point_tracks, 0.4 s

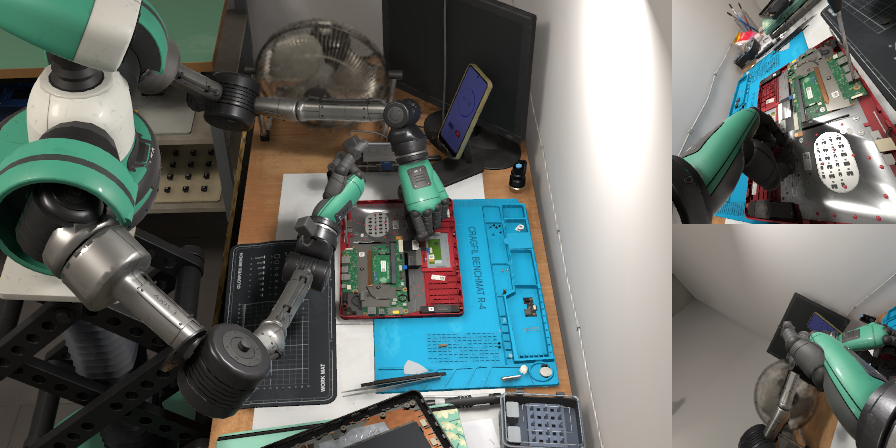R -16 -129 1636, -34 -84 43, 94 -34 8, 0, tips 54 100 77, 23 46 56, 5 44 53, -13 42 48, -29 40 45. L 145 18 1787, 7 74 67, -29 -63 72, 1, tips 18 -35 107, 18 -59 108, 6 -43 74, -10 -40 66, -22 -39 60. Base. Camera 1246, -6 -73 -68
0: (350.3, 205.5, 1.585)
1: (319.9, 147.7, 1.635)
2: (331.1, 143.7, 1.637)
3: (0.054, 0.100, 0.077)
4: (0.023, 0.046, 0.056)
5: (0.005, 0.044, 0.053)
6: (-0.013, 0.042, 0.048)
7: (-0.029, 0.040, 0.045)
10: (414.0, 182.4, 1.707)
11: (412.8, 229.4, 1.795)
12: (416.7, 236.6, 1.780)
13: (0.018, -0.035, 0.107)
14: (0.018, -0.059, 0.108)
15: (0.006, -0.043, 0.074)
16: (-0.010, -0.040, 0.066)
17: (-0.022, -0.039, 0.060)
base: (0.000, 0.000, 0.000)

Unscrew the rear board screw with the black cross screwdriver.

0: (324.5, 205.3, 1.591)
1: (340.4, 143.2, 1.644)
2: (351.3, 144.2, 1.636)
3: (0.055, 0.100, 0.077)
4: (0.023, 0.047, 0.055)
5: (0.005, 0.047, 0.052)
6: (-0.013, 0.044, 0.046)
7: (-0.029, 0.042, 0.042)
10: (414.0, 185.1, 1.711)
11: (412.3, 231.3, 1.800)
12: (416.3, 238.7, 1.785)
13: (0.018, -0.035, 0.106)
14: (0.018, -0.060, 0.109)
17: (-0.021, -0.039, 0.060)
